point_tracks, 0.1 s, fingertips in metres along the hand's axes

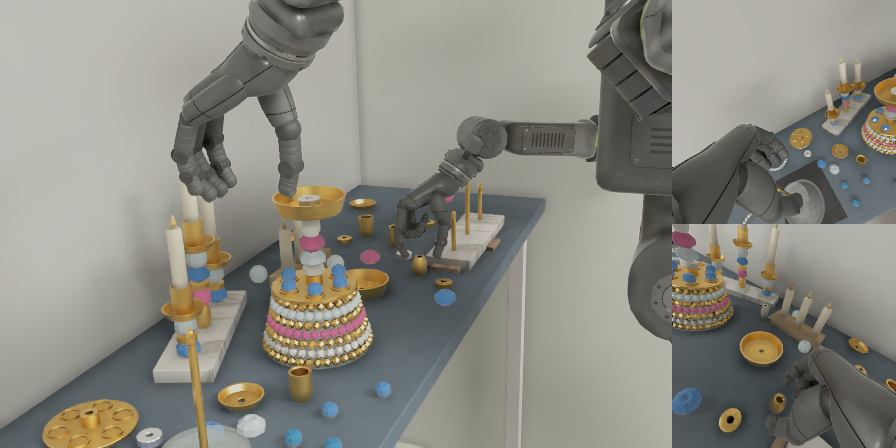R 144 45 1336, 0 100 -5, -99 0 14, 24, tips 15 19 124, 15 74 126, 6 44 74, -10 40 66, -21 39 60. L -73 -40 701, 13 87 48, 91 9 -40, 47, tips 15 -16 124, 21 -78 126, 4 -78 125, -12 -78 122, -27 -80 109. Base. Camera 518, -5 -95 -32
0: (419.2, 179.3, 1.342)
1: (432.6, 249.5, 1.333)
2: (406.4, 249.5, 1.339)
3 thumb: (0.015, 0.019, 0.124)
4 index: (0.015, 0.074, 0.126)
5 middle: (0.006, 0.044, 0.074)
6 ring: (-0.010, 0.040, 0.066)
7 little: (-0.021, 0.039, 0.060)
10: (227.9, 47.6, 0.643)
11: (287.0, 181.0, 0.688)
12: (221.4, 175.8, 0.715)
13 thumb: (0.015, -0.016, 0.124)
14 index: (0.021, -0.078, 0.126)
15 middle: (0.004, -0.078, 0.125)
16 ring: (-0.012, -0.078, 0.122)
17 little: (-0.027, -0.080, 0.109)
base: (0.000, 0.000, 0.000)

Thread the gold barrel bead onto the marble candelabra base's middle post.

0: (419.5, 188.8, 1.348)
1: (428.2, 258.8, 1.340)
2: (411.3, 258.8, 1.344)
3 thumb: (0.015, 0.030, 0.124)
4 index: (0.015, 0.062, 0.126)
10: (227.6, 47.5, 0.644)
11: (286.9, 180.9, 0.688)
12: (221.1, 175.7, 0.715)
13 thumb: (0.015, -0.015, 0.124)
